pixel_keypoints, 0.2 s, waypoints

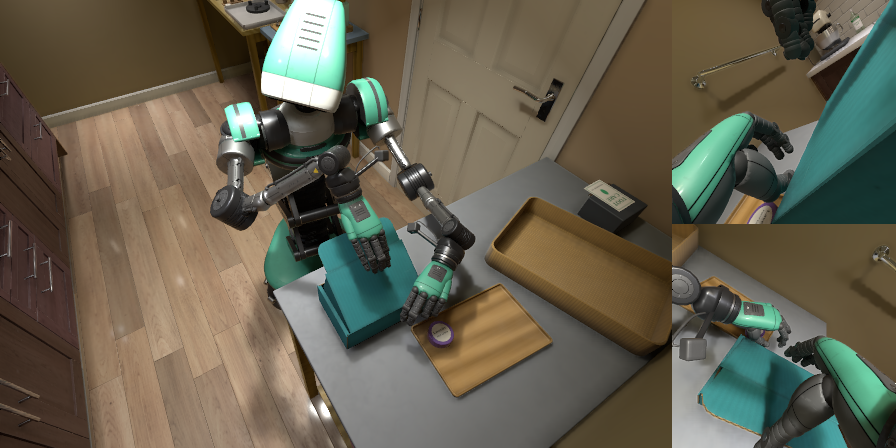R 84 50 835, 14 61 78, 43 67 -61, 96, tips 15 -21 120, 21 106 124, 4 106 125, -13 107 121, -28 104 102. L 172 212 836, -31 88 35, 43 -20 88, 20, tips 12 -31 123, 24 -66 125, 6 -66 125, -10 -40 66, -22 -39 60. Base. Camera 1693, -2 -65 -76

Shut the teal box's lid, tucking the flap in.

R525485544522518531546563518t500513505i500500500m500500500r500500500l500500500 L592571503574629506569641499t504507501i500500500m500500500r500500499l500500500 B500500500
